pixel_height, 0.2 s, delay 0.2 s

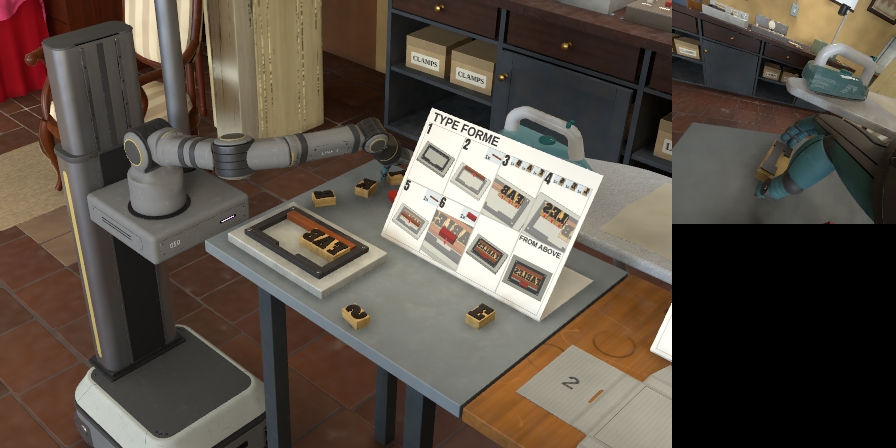R 152 1022 1841, -13 91 41, 96 0 30, 63, tips 13 1 105, 18 77 105, 3 77 105. Base. Camera 1044, 0 53 84, 100 0 0

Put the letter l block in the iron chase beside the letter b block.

R398174019500500500497t500502500i500497500m500497500
